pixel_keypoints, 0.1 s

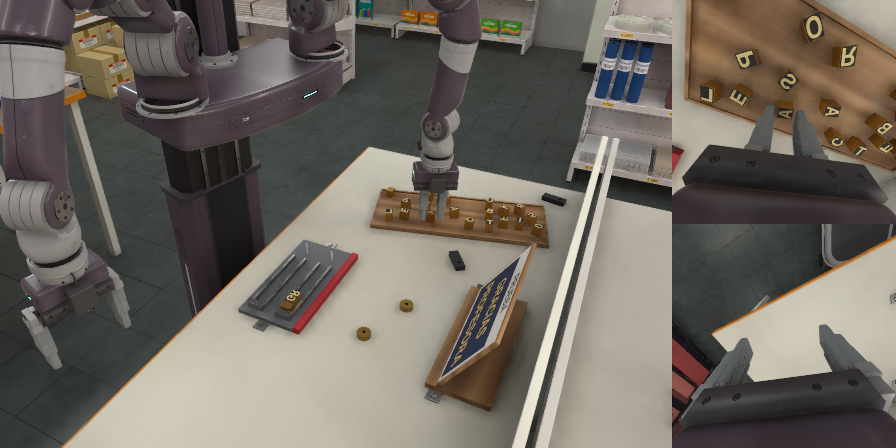R -352 159 798, 2 82 57, 68 -43 59, 94. L 220 -27 1295, 1 82 57, 100 -1 0, 29. Base. Camera 751, -2 -82 -57

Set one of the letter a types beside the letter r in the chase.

R229569500 L598415502604483502583484502 B500500500
